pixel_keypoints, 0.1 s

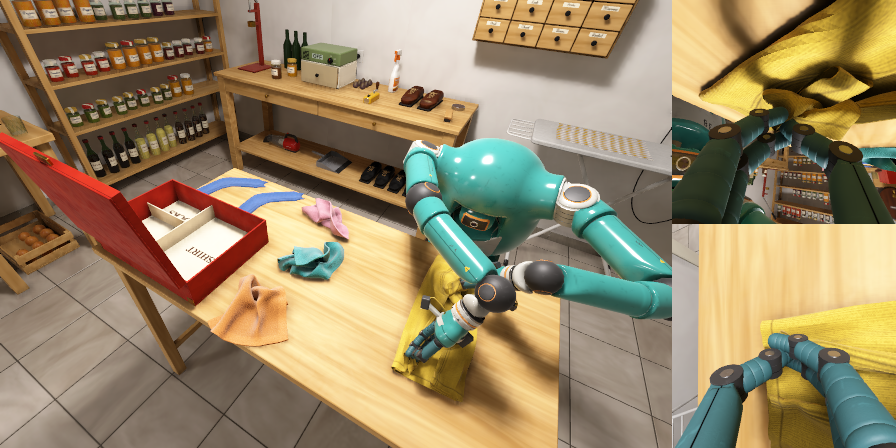R 178 298 719, -55 70 46, 41 -25 88, 0, tips 0 2 142, 12 -6 143, -12 6 147. L 365 157 889, -33 19 93, -88 30 -37, 0, tips 0 4 144, 12 -4 147, -12 3 144. Base. Camera 714, 5 -78 -63

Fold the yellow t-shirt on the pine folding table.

R609643500573695496575684504t500517489i500488493m500480489 L657572494622576497627573496t500476484i500522488m500514491
